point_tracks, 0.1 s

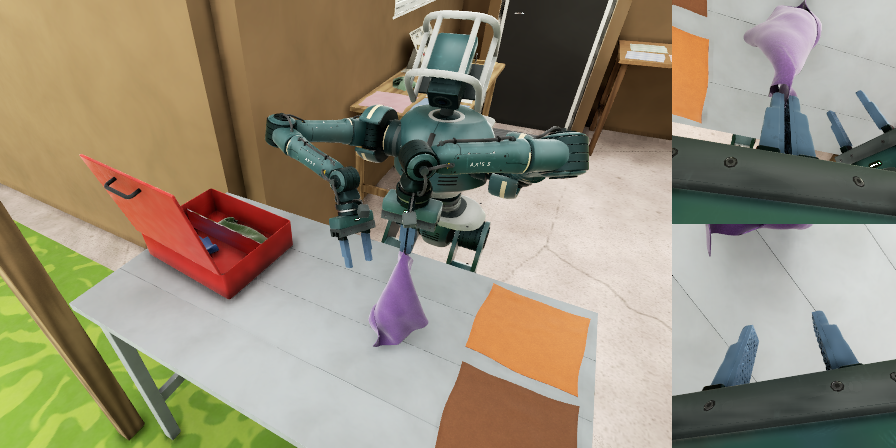R 59 92 1013, 18 97 15, -81 23 -54, 54. L 153 48 848, 1 79 61, -89 -27 36, 3. Base. Camera 833, -2 -80 -60
0: (349.6, 213.2, 0.995)
1: (368.6, 254.5, 1.033)
2: (346.2, 262.6, 0.993)
10: (411.8, 199.2, 0.775)
11: (400.8, 243.7, 0.852)
12: (410.8, 246.7, 0.844)
base: (0.000, 0.000, 0.000)

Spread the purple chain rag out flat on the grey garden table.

0: (355.5, 211.1, 1.008)
1: (376.1, 253.8, 1.027)
2: (352.1, 260.0, 0.993)
10: (410.6, 195.8, 0.770)
11: (399.4, 241.1, 0.846)
12: (409.9, 243.7, 0.839)
